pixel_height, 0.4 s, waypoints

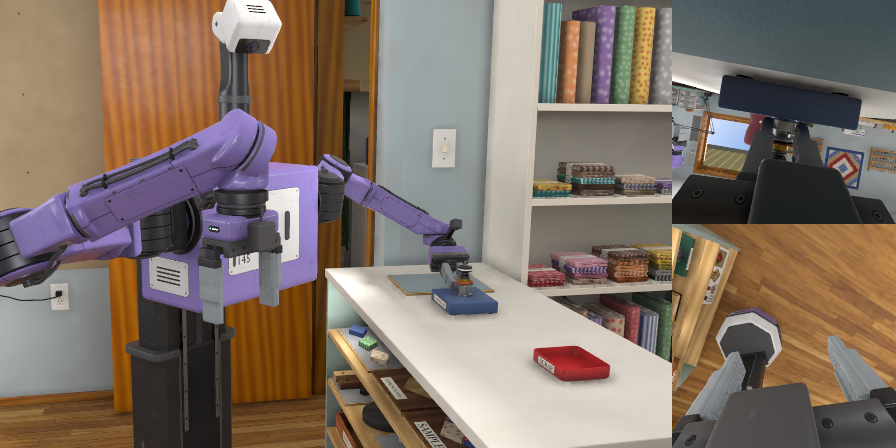R -120 274 953, 0 100 0, -61 0 -80, 94. L 309 455 1798, 14 43 -89, 99 0 16, 25. Base. Camera 506, 0 17 99, 100 -1 0

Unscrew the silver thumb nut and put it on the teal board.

R241303232 L458272064548500508491 B500500501
